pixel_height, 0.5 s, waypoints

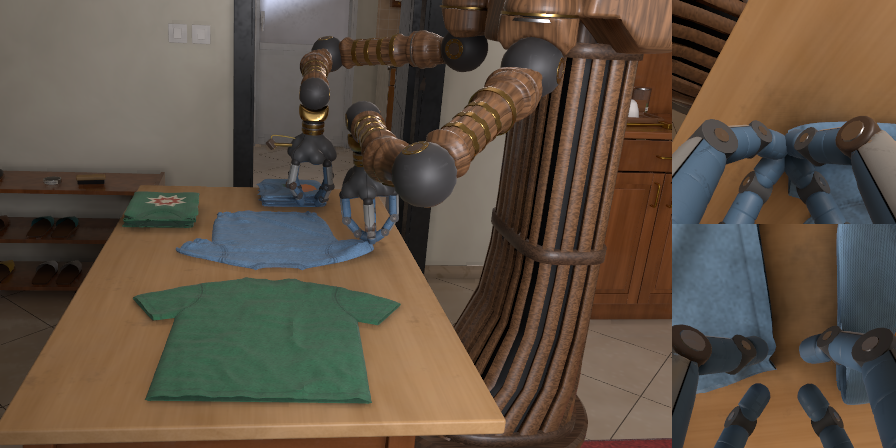R -43 536 1762, -1 100 5, 69 -3 72, 44, tips 0 -32 178, 31 0 179, 0 32 178, -32 0 179. L 114 549 1507, 14 99 2, -7 3 -100, 2, tips 0 12 174, 9 1 172, 0 -9 173, -10 0 172. Base. Camera 584, 2 33 94, 100 -5 0

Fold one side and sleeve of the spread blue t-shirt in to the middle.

R306204026500501500501t500499500i501500500m500500500r499500500 L371236034500500501498t500487492i482499487m500520486r519500487 B500500500
